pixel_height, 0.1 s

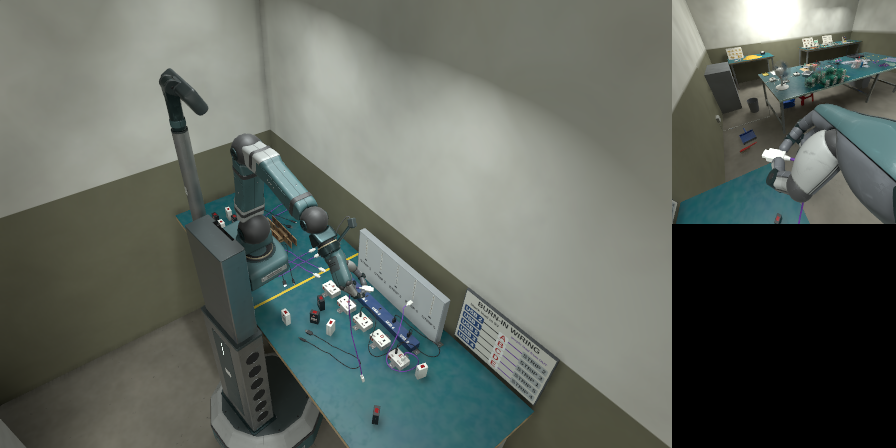R 90 975 869, 68 73 -2, -11 7 -99, 5, tips 19 31 109, 18 56 111, 6 46 62. Base. Camera 1617, 1 65 76, 100 -1 0

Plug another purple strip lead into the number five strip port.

R365289642500500500495t499512492i504481487m500500499 B500500500
